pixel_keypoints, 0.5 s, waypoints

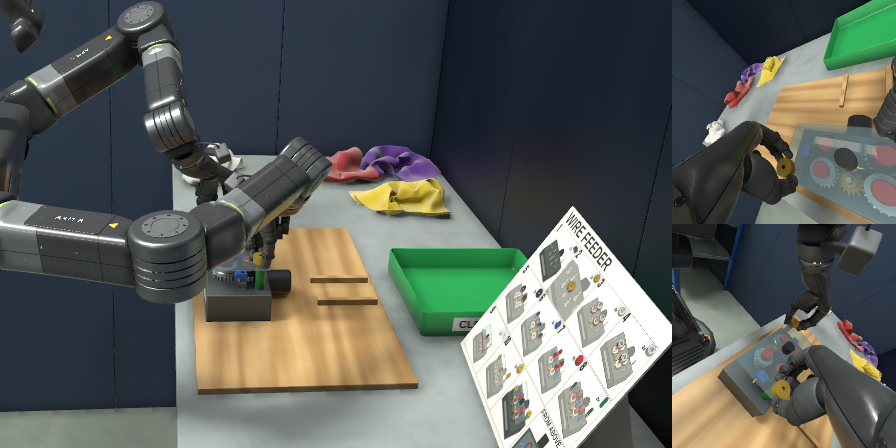R -126 56 1542, -8 92 38, -43 -37 82, 20, tips 15 29 124, 24 64 125, 6 65 126, -10 40 64, -21 39 58. L -221 -6 1674, -8 92 37, -57 27 -78, 24, tips 15 -25 124, 24 -63 125, 6 -66 125, -10 -40 65, -21 -39 59. Base. Camera 762, 8 -92 -38

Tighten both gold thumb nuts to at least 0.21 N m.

R428448499421551504428543496t502517495i498491497m499491496r500500494l501501496 L380401500372492511385494490t501479494i499508497m500512496r500500494l501499496 B500500500
